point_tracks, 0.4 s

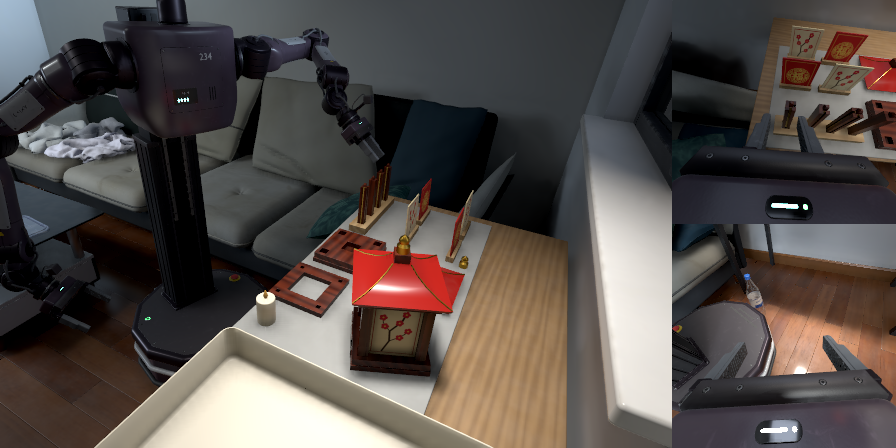R -681 251 1130, 79 53 31, 1 50 -87, 110. L 125 -208 1217, 63 77 7, -43 43 -79, 38. Base. Camera 1338, 5 -87 -50
0: (52.4, 291.1, 1.092)
1: (106.3, 296.4, 1.186)
2: (82.6, 328.0, 1.073)
10: (351.5, 123.7, 1.208)
11: (372.6, 157.7, 1.194)
12: (379.3, 152.1, 1.240)
base: (0.000, 0.000, 0.000)

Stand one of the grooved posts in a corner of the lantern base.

0: (51.7, 291.6, 1.092)
1: (105.7, 296.7, 1.186)
2: (82.0, 328.5, 1.073)
10: (350.4, 123.1, 1.206)
11: (371.7, 157.0, 1.192)
12: (378.5, 151.4, 1.237)
base: (0.001, 0.004, -0.010)
